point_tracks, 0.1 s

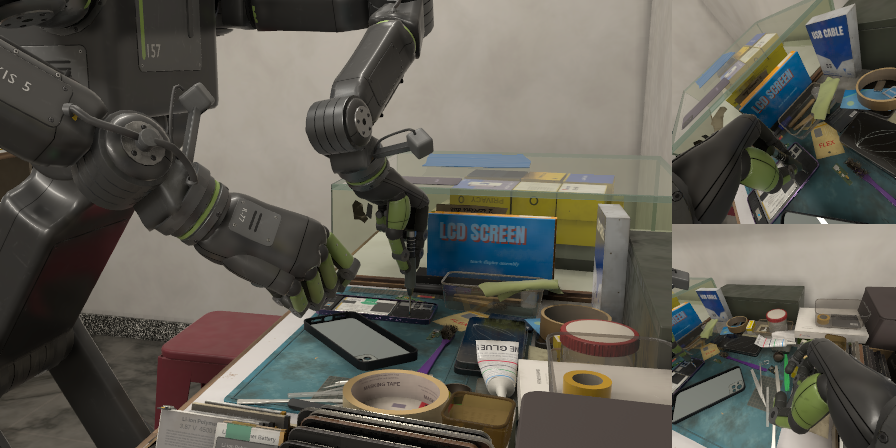R -28 63 728, 20 62 76, 95 5 -30, 16, tips 17 25 107, 17 69 108, 6 44 74, -10 40 66, -21 39 59. L 99 50 1011, 10 98 19, -61 21 -76, 2, tips 17 -34 124, 16 -56 126, 6 -45 62, -10 -44 55, -20 -38 54. Base. Camera 349, -1 -98 -21
0: (273.0, 210.3, 0.637)
1: (288.5, 286.7, 0.734)
2: (323.4, 289.6, 0.723)
3: (0.017, 0.025, 0.107)
4: (0.017, 0.069, 0.108)
5: (0.006, 0.044, 0.074)
6: (-0.010, 0.040, 0.066)
7: (-0.021, 0.039, 0.059)
10: (401.2, 171.9, 0.987)
11: (404.1, 262.0, 1.003)
12: (412.7, 258.0, 1.019)
13: (0.017, -0.034, 0.124)
14: (0.016, -0.056, 0.126)
15: (0.006, -0.045, 0.062)
16: (-0.010, -0.044, 0.055)
17: (-0.020, -0.038, 0.054)
base: (0.000, 0.000, 0.000)

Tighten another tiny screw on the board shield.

0: (272.6, 210.1, 0.637)
1: (288.1, 286.4, 0.734)
2: (323.3, 289.3, 0.723)
5: (0.006, 0.044, 0.073)
7: (-0.021, 0.040, 0.059)
10: (401.7, 168.0, 0.987)
11: (405.0, 258.2, 1.002)
12: (412.9, 254.6, 1.017)
13: (0.018, -0.052, 0.118)
14: (0.020, -0.036, 0.118)
17: (-0.020, -0.038, 0.055)
